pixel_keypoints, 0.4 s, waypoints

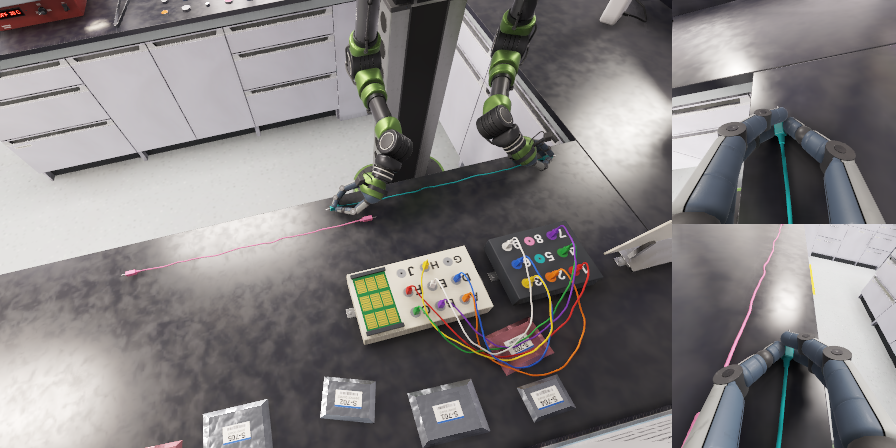R 9 -53 1082, -80 45 39, -36 -89 28, 1, tips 0 -7 146, 12 5 147, -12 16 148. L 648 -206 1129, 86 6 50, 11 95 -30, 1, tips 0 8 146, 12 -5 147, -12 -16 148. Base. Camera 920, -6 -51 -86

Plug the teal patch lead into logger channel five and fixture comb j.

R536436480502470483501464480t500529479i500477485m500469483 L688384481712397484710390482t500469478i500526484m500531484 B500500500
